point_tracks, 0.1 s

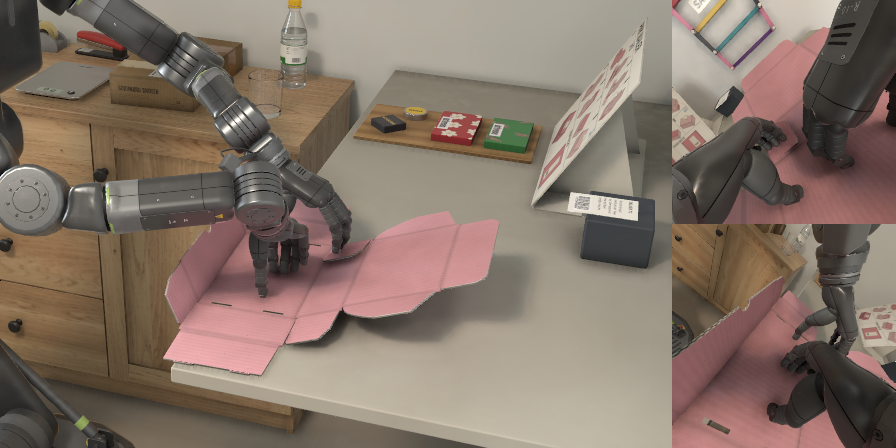R -103 83 1628, -2 89 46, 23 -44 87, 59, tips 15 12 124, 21 86 125, 4 86 125, -13 90 122, -28 92 108. L -39 31 1714, 9 91 41, -94 -6 33, 70, tips 15 -5 124, 21 -90 125, 4 -90 125, -12 -90 122, -27 -90 109. Base. Camera 1680, 4 -89 -46
0: (268.5, 207.4, 1.573)
1: (261.3, 289.3, 1.594)
2: (275.9, 264.5, 1.662)
3: (0.015, 0.012, 0.124)
4: (0.021, 0.086, 0.125)
5: (0.004, 0.086, 0.125)
6: (-0.013, 0.090, 0.122)
7: (-0.028, 0.092, 0.108)
10: (303.6, 173.7, 1.664)
11: (285.5, 240.0, 1.728)
12: (337.1, 243.5, 1.699)
13: (0.015, -0.005, 0.124)
14: (0.021, -0.090, 0.125)
15: (0.004, -0.090, 0.125)
16: (-0.012, -0.090, 0.122)
17: (-0.027, -0.090, 0.109)
base: (0.000, 0.000, 0.000)

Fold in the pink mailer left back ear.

0: (267.0, 218.4, 1.578)
1: (257.8, 301.4, 1.593)
2: (274.6, 274.0, 1.670)
3: (0.015, 0.006, 0.124)
4: (0.021, 0.088, 0.126)
5: (0.004, 0.089, 0.125)
7: (-0.028, 0.092, 0.109)
10: (298.1, 163.9, 1.662)
11: (285.3, 230.9, 1.724)
12: (326.2, 233.8, 1.700)
13: (0.015, -0.016, 0.124)
14: (0.021, -0.079, 0.125)
15: (0.004, -0.079, 0.125)
16: (-0.013, -0.080, 0.122)
17: (-0.027, -0.080, 0.109)
